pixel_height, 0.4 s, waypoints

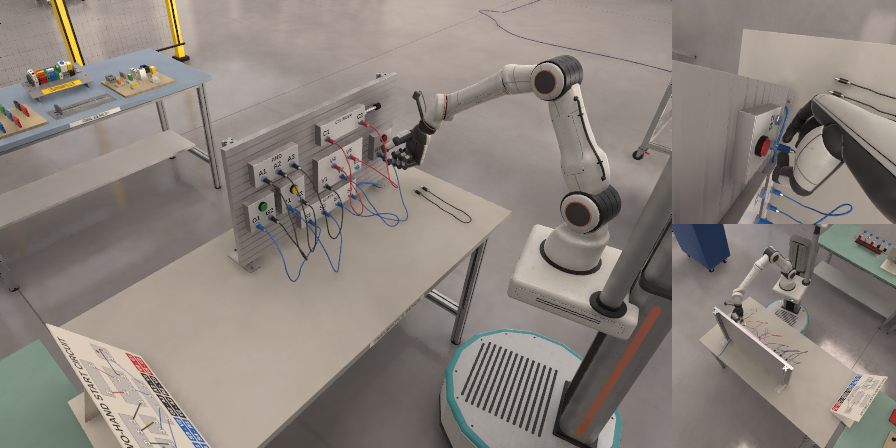R 172 915 1523, -89 42 -18, 32 85 42, 7, tips 23 45 154, 25 86 156, 9 62 96, -14 60 83, -31 58 76. Base. Camera 1093, 0 63 78, 100 -1 0

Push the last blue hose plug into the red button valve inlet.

R383159179500500500497t502502501i500501500m500499508r500498508l501499506 B500500500
